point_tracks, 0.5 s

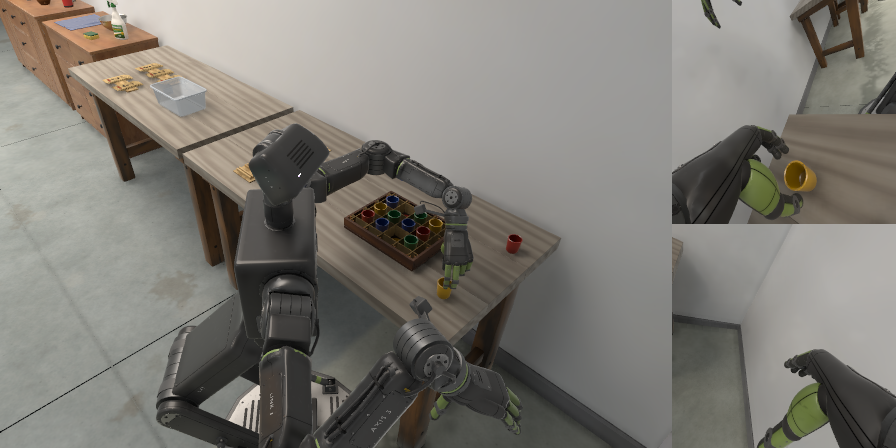R 222 311 771, 0 79 62, 100 -3 4, 96, tips 15 -12 123, 21 106 124, 4 106 125, -13 107 122, -28 104 102. L 315 146 1324, 0 79 61, 3 -61 79, 58, tips 15 -10 124, 23 -84 126, 6 -83 125, -10 -40 66, -21 -39 59. Base. Camera 1012, 0 -79 -62
0: (483.8, 368.2, 0.697)
1: (434.9, 413.0, 0.769)
2: (504.3, 409.8, 0.773)
3: (0.015, -0.012, 0.123)
4: (0.021, 0.106, 0.124)
5: (0.004, 0.106, 0.125)
6: (-0.013, 0.107, 0.122)
7: (-0.028, 0.104, 0.102)
10: (452.5, 242.3, 1.250)
11: (443.9, 265.2, 1.354)
12: (448.1, 284.5, 1.293)
13: (0.015, -0.010, 0.124)
14: (0.023, -0.084, 0.126)
15: (0.006, -0.083, 0.125)
16: (-0.010, -0.040, 0.066)
17: (-0.021, -0.039, 0.059)
base: (0.000, 0.000, 0.000)

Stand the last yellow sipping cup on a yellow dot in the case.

0: (483.8, 368.1, 0.697)
1: (434.9, 413.0, 0.769)
2: (504.4, 409.8, 0.773)
10: (450.5, 249.5, 1.266)
11: (443.1, 273.8, 1.363)
12: (446.1, 288.1, 1.318)
13: (0.015, -0.020, 0.124)
14: (0.023, -0.071, 0.125)
15: (0.006, -0.074, 0.125)
